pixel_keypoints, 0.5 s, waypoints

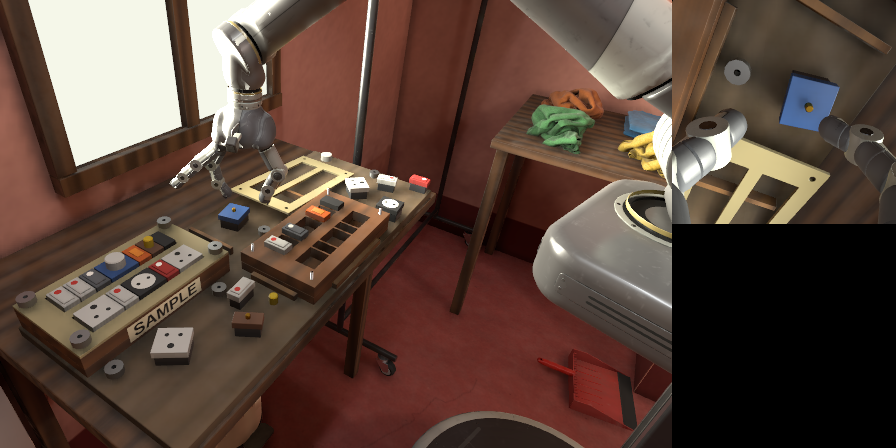R -180 -67 894, -11 83 55, -99 -16 4, 54, tips 0 -41 176, 30 125 157, 0 37 178, -30 123 159. Camera 566, 7 -82 -57

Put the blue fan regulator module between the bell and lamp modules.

R397370510413460505383446517t500501500i500500500m500500500r500503498
